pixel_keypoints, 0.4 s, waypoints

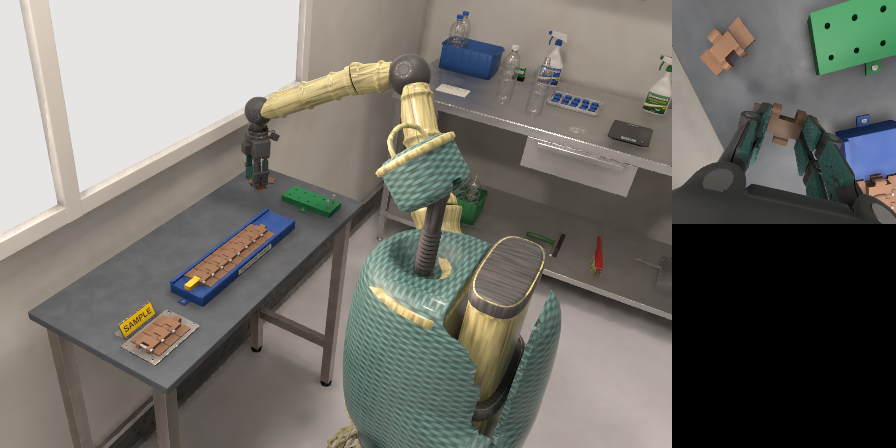R -257 -153 2028, -10 83 55, 49 52 -70, 42. Base. Camera 1100, 9 -83 -55

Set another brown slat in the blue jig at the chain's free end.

R423384490416430485428438496 B500500500
